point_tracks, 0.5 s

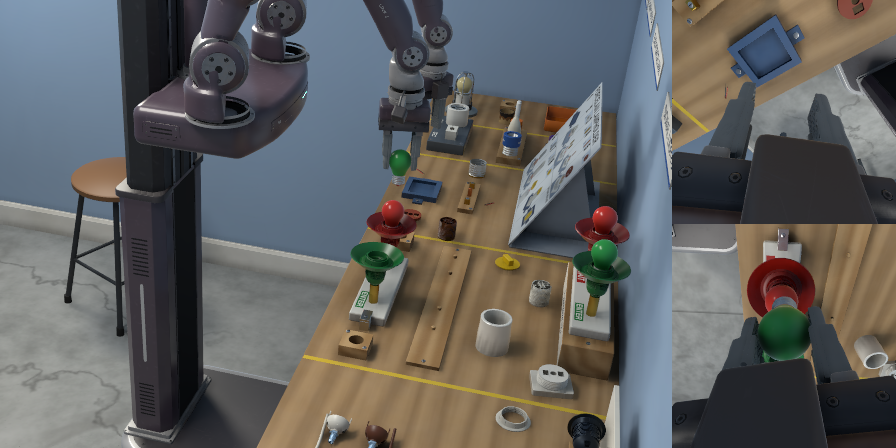R 125 -122 1816, -5 88 47, 100 5 1, 43. L 208 -230 2151, -6 88 47, -83 22 -51, 50. Base. Camera 1792, 5 -88 -47
0: (404.2, 102.7, 1.759)
1: (382.9, 159.8, 1.816)
2: (414.9, 161.5, 1.816)
10: (430.6, 74.0, 2.094)
11: (413.1, 126.1, 2.133)
12: (436.8, 121.2, 2.168)
base: (0.000, 0.000, 0.000)

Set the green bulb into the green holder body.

0: (391.3, 135.6, 1.668)
1: (372.7, 199.1, 1.707)
2: (398.0, 192.2, 1.740)
